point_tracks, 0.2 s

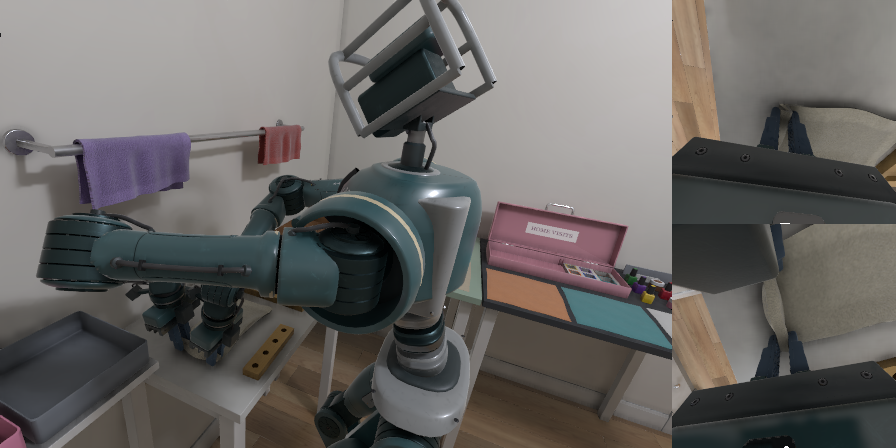R -272 297 743, -25 83 50, 38 -39 84, 13. L -359 275 774, 3 90 43, 38 -41 83, 13. Base. Camera 586, 10 -93 -36
0: (217.7, 318.5, 0.683)
1: (208.7, 360.4, 0.729)
2: (219.0, 349.6, 0.757)
10: (169.2, 299.2, 0.722)
11: (186.9, 335.5, 0.787)
12: (176.2, 345.3, 0.760)
base: (0.000, 0.000, 0.000)

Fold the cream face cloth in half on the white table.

0: (218.9, 313.5, 0.684)
1: (210.6, 355.0, 0.732)
2: (219.5, 345.7, 0.757)
10: (169.9, 294.7, 0.723)
11: (186.9, 332.3, 0.786)
12: (177.4, 340.8, 0.762)
